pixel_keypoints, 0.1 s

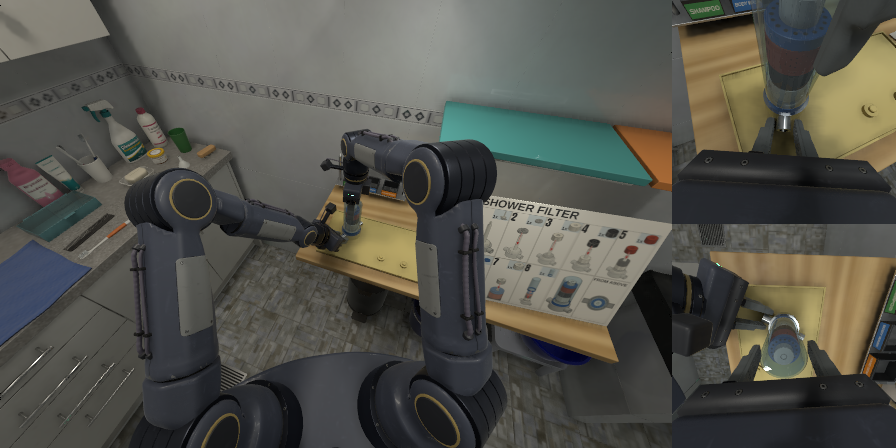R 54 -51 756, 0 64 76, 23 -74 63, 66. L 17 46 817, 50 12 86, 69 55 -47, 27. Base. Camera 681, 0 -65 -76

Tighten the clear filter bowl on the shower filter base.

R518430500513491496518460504 L485514500510525497498512503 B500500500
